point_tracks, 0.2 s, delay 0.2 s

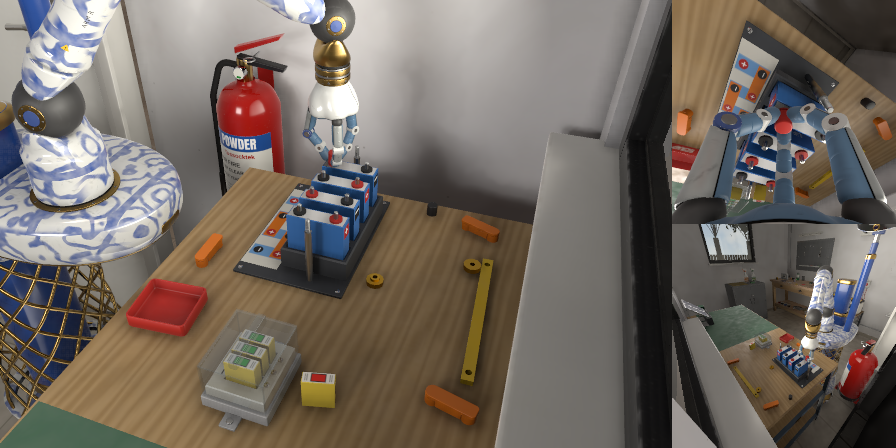R -4 -126 1096, 1 80 61, 94 20 -28, 11, tips 0 -13 144, 11 6 144, -13 7 145. Base. Camera 692, 0 -80 -61
0: (332.1, 94.4, 1.024)
1: (325.0, 153.2, 1.101)
2: (340.8, 156.0, 1.092)
3: (0.000, -0.013, 0.144)
4: (0.011, 0.006, 0.144)
5: (-0.013, 0.007, 0.145)
base: (0.000, 0.000, 0.000)

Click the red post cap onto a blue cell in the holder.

0: (333.2, 96.7, 1.025)
1: (319.2, 153.9, 1.106)
2: (347.7, 159.3, 1.090)
3: (0.000, 0.018, 0.122)
4: (-0.026, -0.015, 0.108)
5: (0.026, -0.016, 0.107)
